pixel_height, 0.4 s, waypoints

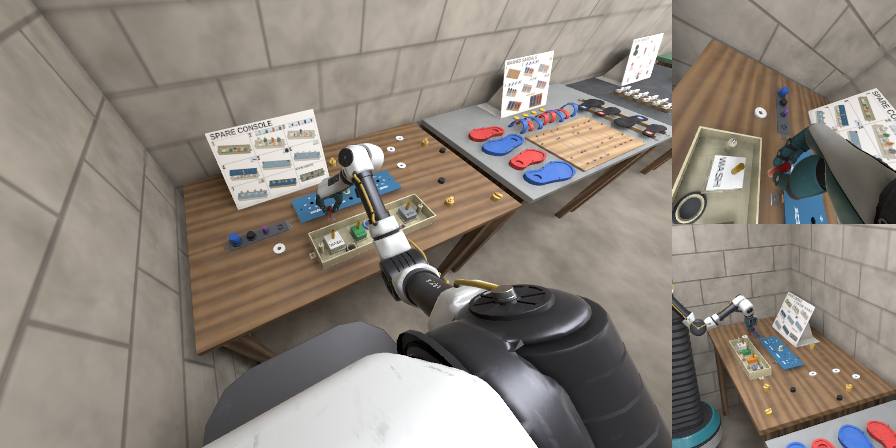R -20 567 496, 0 100 0, -100 0 2, 4, tips 15 36 124, 24 55 126, 6 56 125, -10 42 58, -22 41 52. Base. Head -25 52. Camera 704, 0 79 61, 100 0 0

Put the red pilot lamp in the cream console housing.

R377216127500493500496t501508498i499495499m500497499r499501499l500500500 B500500500 E501500
